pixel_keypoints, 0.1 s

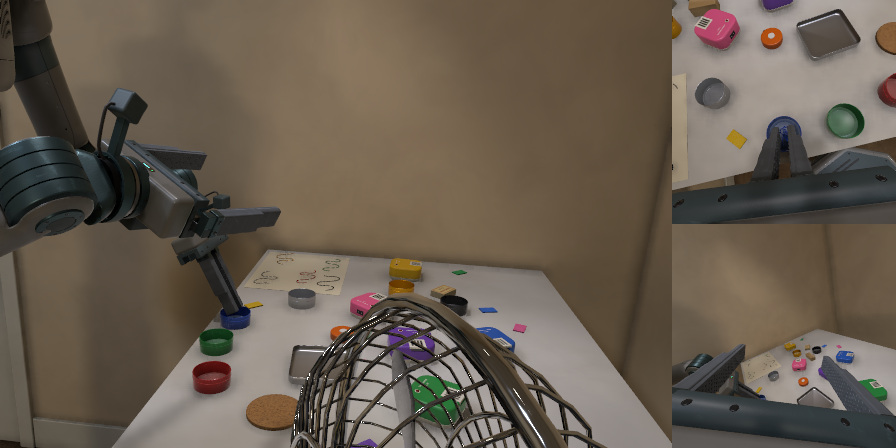R -135 -47 706, 47 -6 88, 75 55 -36, 128. L -203 160 1077, 41 90 14, -21 25 -95, 13. Base. Camera 478, 4 -97 -26

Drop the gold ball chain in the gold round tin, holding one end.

R326444500 L372506505395592505402583505 B500500500
